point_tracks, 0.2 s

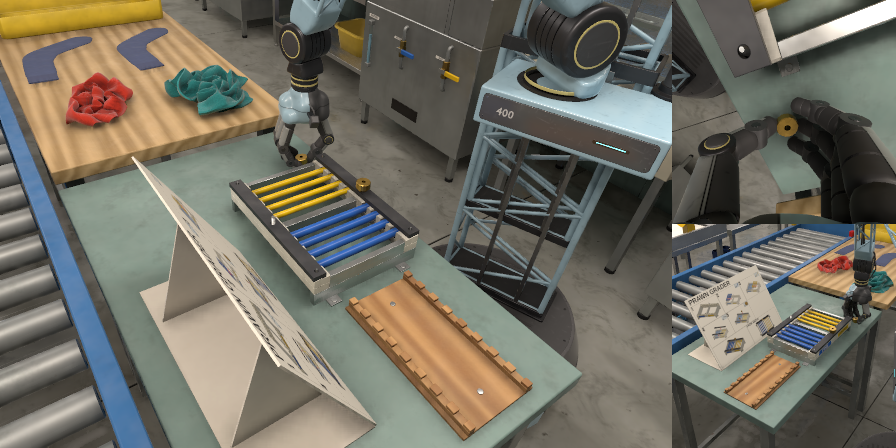R -80 -166 1192, -6 77 63, -97 11 -22, 23, tips 0 -20 174, 30 17 176, 0 26 178, -30 17 176. Base. Camera 1415, 5 -77 -63
0: (302.9, 109.0, 1.116)
1: (310.9, 153.8, 1.197)
2: (293.2, 155.2, 1.187)
3: (0.000, -0.020, 0.174)
4: (0.030, 0.017, 0.176)
5: (0.000, 0.026, 0.178)
6: (-0.030, 0.017, 0.176)
base: (0.000, 0.000, 0.000)

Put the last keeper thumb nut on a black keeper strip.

0: (302.9, 106.2, 1.112)
1: (307.7, 151.6, 1.191)
2: (296.4, 152.5, 1.185)
3: (0.000, -0.004, 0.167)
4: (0.030, 0.010, 0.174)
5: (0.000, 0.007, 0.172)
6: (-0.030, 0.010, 0.174)
